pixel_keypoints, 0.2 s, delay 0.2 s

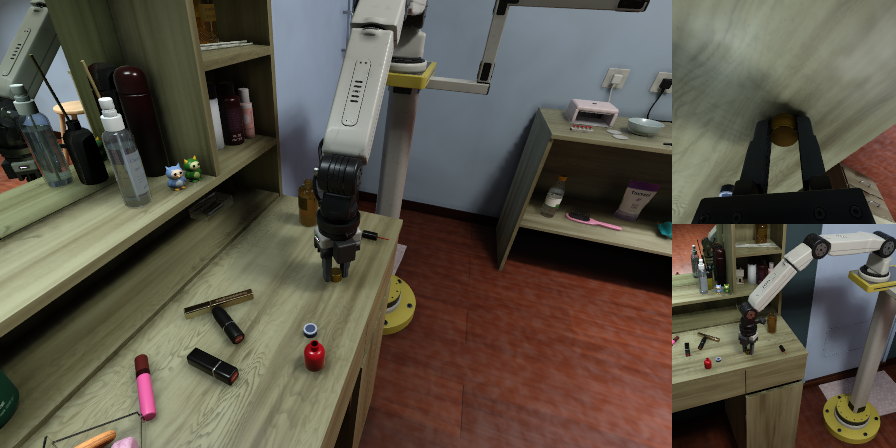R -1 85 611, -4 83 56, 92 -19 34, 21. Camera 425, 3 -83 -56

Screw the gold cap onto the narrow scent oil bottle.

R501472488493561495504557484
